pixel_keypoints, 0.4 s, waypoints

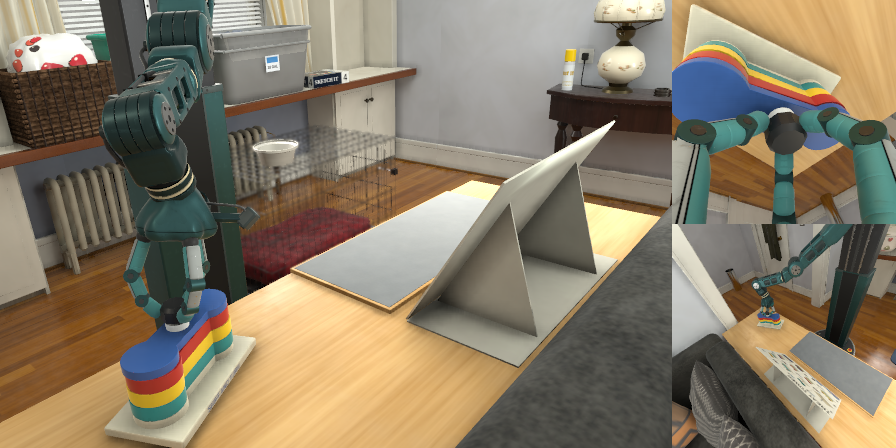R -210 108 714, -5 99 14, -34 11 -93, 32, tips 0 -24 151, 21 12 151, -21 12 151. Base. Camera 490, -5 -92 -38

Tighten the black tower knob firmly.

R353493468355623471326621520t500512495i485491493m514492493 B500500500
